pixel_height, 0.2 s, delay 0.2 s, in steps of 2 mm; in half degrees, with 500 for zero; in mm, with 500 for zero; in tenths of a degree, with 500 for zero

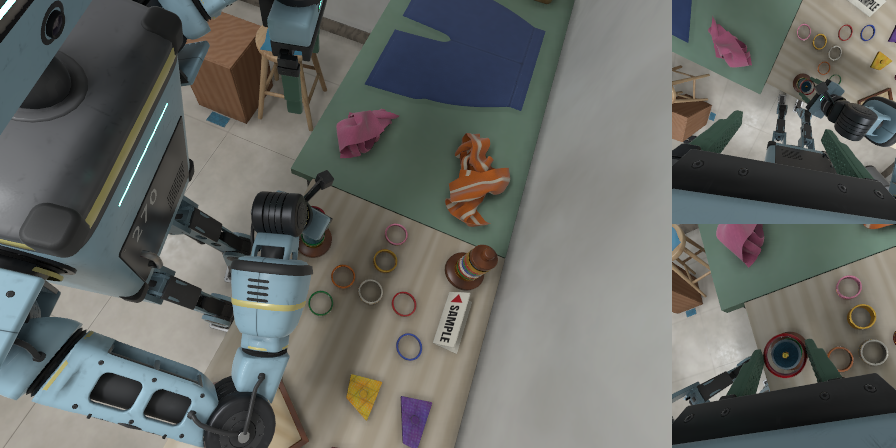R -25 691 308, 22 90 39, 86 1 -51, 58. L -33 383 398, 0 100 0, -18 0 -98, 110. Base. Camera 1641, 3 92 39, 100 -4 0

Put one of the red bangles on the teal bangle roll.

R311218467500500500490 L303072629 B500500500
